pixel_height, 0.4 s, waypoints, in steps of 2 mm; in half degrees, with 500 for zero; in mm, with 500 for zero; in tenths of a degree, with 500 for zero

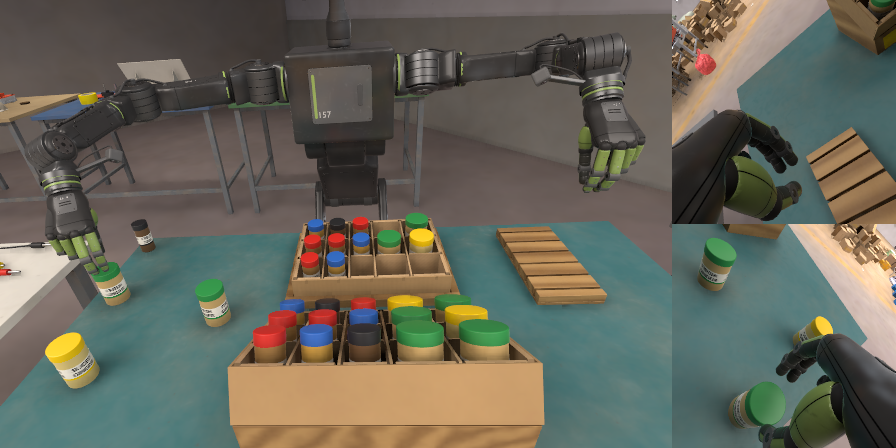R -504 409 605, 0 100 1, 46 1 -89, 54, tips 15 12 124, 24 81 125, 7 82 126, -10 40 66, -21 39 60. L 437 312 617, -1 100 0, 5 0 100, 15, tips 15 -32 124, 24 -62 126, 7 -62 125, -10 -41 66, -21 -39 59. Base. Camera 1317, -4 51 86, 100 7 0

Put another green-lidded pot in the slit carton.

R104270438500500500504t500498500i500502500m500502499r500500500l500500500 L588180502500500500499t500500500i500499500m501500499r500500498l501500500 B500500500
